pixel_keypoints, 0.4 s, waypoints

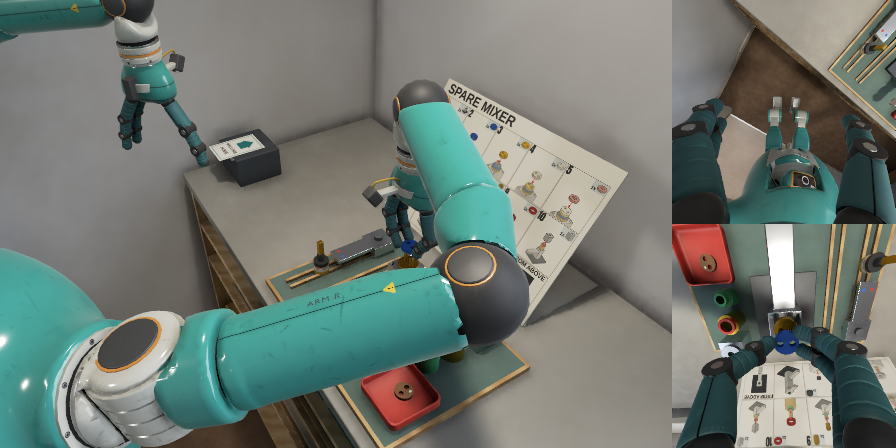R 118 31 837, 3 78 62, -49 -53 69, 19, tips 0 -18 145, 12 18 146, -12 20 146. L -278 -125 864, 3 78 62, 89 26 -37, 126, tips 0 75 145, 12 -74 147, -12 -74 147. Base. Camera 714, -3 -78 -62

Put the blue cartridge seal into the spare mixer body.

R577446510576546515568532503t500512495i500492498m500490497 B500500500
